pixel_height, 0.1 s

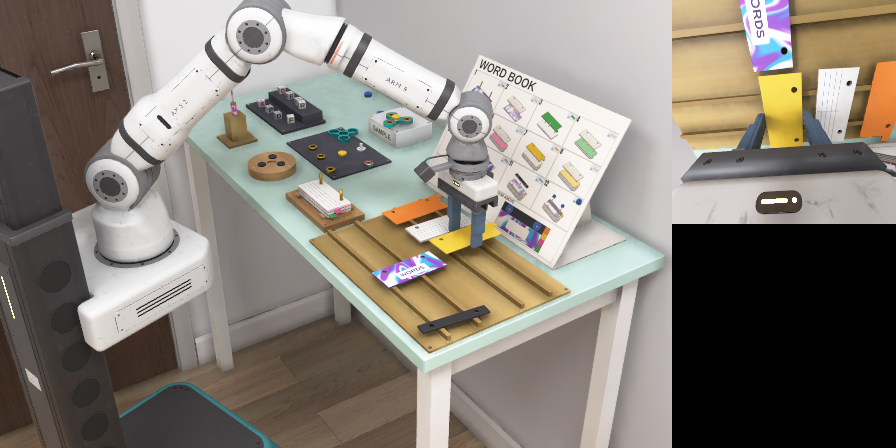R 199 771 1240, 0 100 0, -50 0 87, 53. Base. Camera 810, -2 51 86, 100 4 0

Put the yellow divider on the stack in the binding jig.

R454210078500511500499 B500500500
